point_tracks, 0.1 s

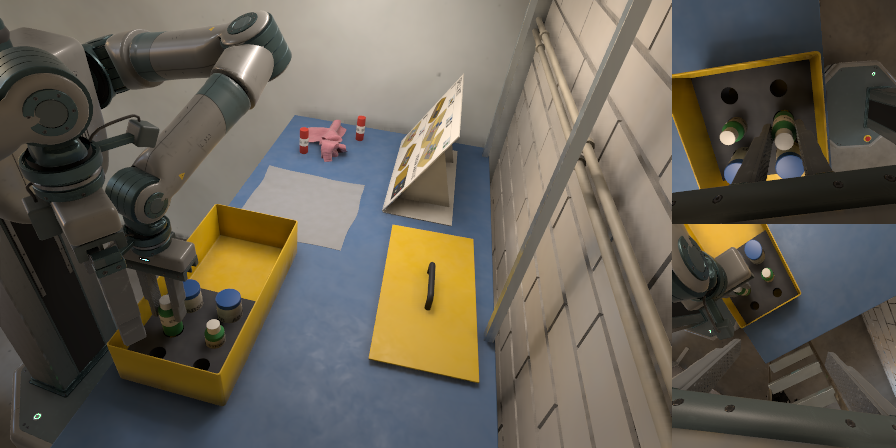R -276 88 563, -6 77 63, 62 53 -58, 128. L -306 158 833, -6 77 63, -97 -20 15, 34. Base. Camera 765, 6 -77 -63
0: (83.5, 218.7, 0.487)
1: (93.0, 259.9, 0.606)
2: (133.3, 334.2, 0.520)
10: (155.4, 262.3, 0.757)
11: (154.2, 305.9, 0.837)
12: (181.2, 312.8, 0.829)
base: (0.000, 0.000, 0.000)

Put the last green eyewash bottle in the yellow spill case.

0: (83.6, 218.8, 0.487)
1: (93.0, 260.0, 0.606)
2: (133.4, 334.4, 0.520)
10: (158.6, 273.8, 0.774)
11: (158.3, 315.8, 0.854)
12: (182.4, 322.0, 0.847)
